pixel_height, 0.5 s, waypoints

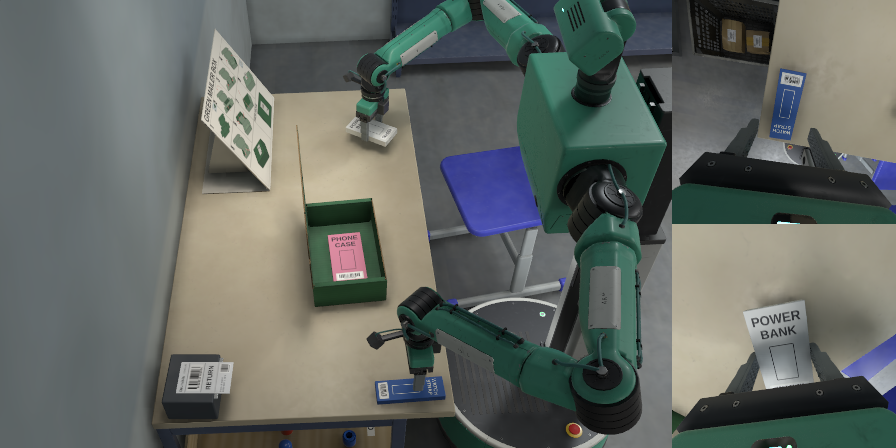R 68 1387 1653, -1 100 0, 52 1 85, 71. L 130 1338 814, 0 100 1, -7 -1 100, 73. Base. Camera 1441, -2 74 68, 100 3 0

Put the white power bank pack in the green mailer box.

R371113124500500500497 L414368104500499500500 B500500500
